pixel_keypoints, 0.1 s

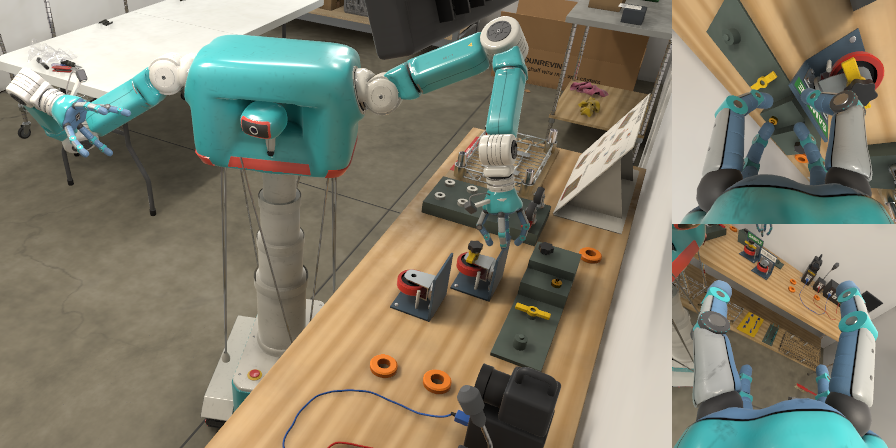R -521 -207 1460, 87 49 -9, -45 70 -55, 126, tips 0 -73 123, 72 0 123, 0 72 123, -72 0 123. L 385 38 1471, 16 93 33, -94 4 35, 46, tips 0 33 123, 25 0 124, 0 -26 123, -26 0 124. Base. Camera 1012, 3 -83 -56

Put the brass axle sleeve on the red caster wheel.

R227325500 L689457497676530499702528508t500492500i498500499m500502499r502500499 B500500500
